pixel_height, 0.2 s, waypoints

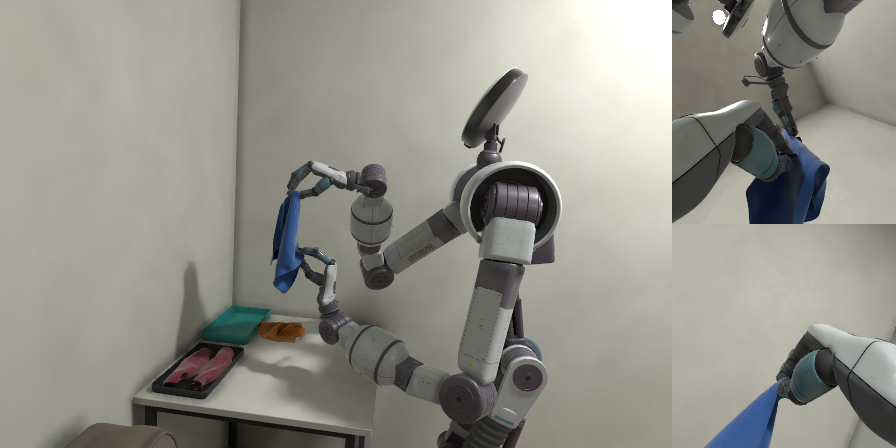R -123 115 1407, -77 63 2, -63 -77 2, 0, tips 20 49 152, 28 65 155, 6 64 154. L -91 307 1401, -83 -52 19, -51 86 12, 0, tips 22 -50 152, 30 -66 155, 6 -63 152. Base. Camera 704, 1 14 99, 100 -6 0

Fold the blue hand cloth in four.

R293192589t504521492i501484493m500493497 L302253403498506494500t502480492i499515494m500504498 B500500500
